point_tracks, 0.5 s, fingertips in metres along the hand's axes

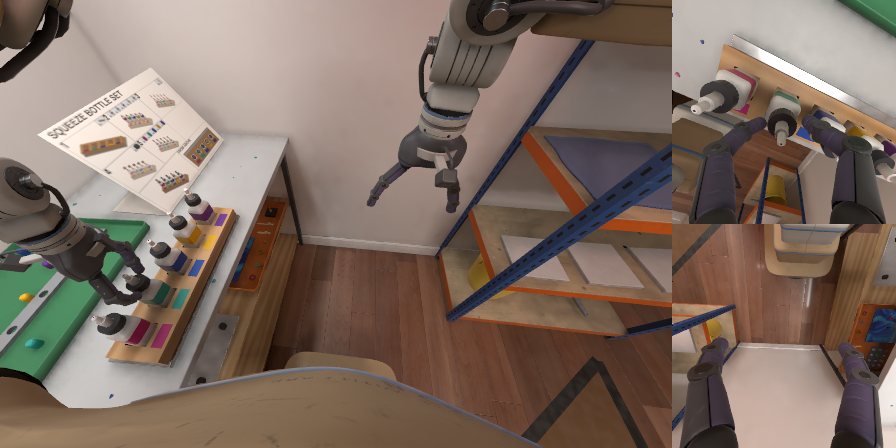R 141 -39 420, 0 62 79, -99 -8 7, 126, tips 0 -74 146, 0 74 147. L -386 110 432, -1 61 79, -39 -73 56, 41, tips 0 29 145, 0 -29 146. Base. Camera 1377, 0 -61 -79
0: (431.9, 145.5, 0.326)
1: (450.2, 205.4, 0.415)
2: (371.0, 199.3, 0.425)
3 thumb: (0.000, -0.074, 0.146)
4 index: (0.000, 0.074, 0.147)
10: (78.9, 247.5, 0.337)
11: (136.5, 267.0, 0.449)
12: (133.0, 294.7, 0.414)
13 thumb: (0.000, 0.029, 0.145)
14 index: (0.000, -0.029, 0.146)
base: (0.000, 0.000, 0.000)

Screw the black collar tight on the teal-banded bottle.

0: (431.7, 145.4, 0.326)
1: (450.3, 205.3, 0.415)
2: (371.0, 199.3, 0.425)
10: (78.3, 247.3, 0.336)
11: (121.6, 279.0, 0.432)
12: (147.2, 281.7, 0.429)
13 thumb: (0.000, 0.025, 0.145)
14 index: (0.000, -0.024, 0.146)
